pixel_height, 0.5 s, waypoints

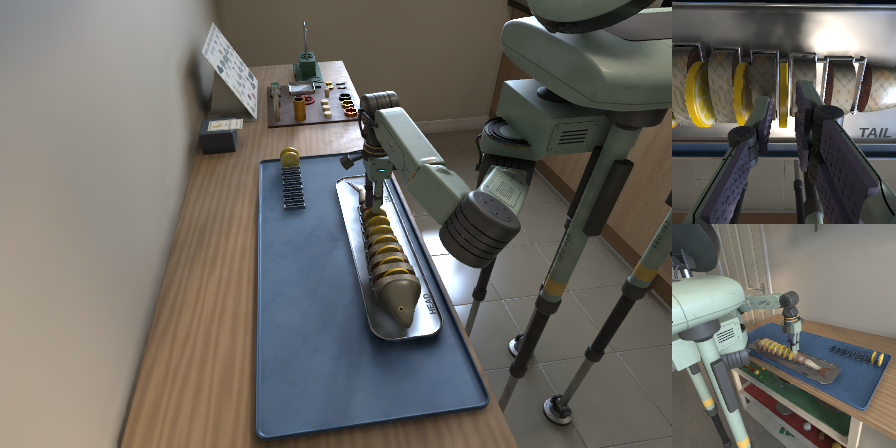R 82 615 839, 0 100 0, -14 0 99, 18. Base. Camera 700, -2 63 78, 100 2 0

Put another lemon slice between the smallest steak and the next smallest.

R350180107500500500500
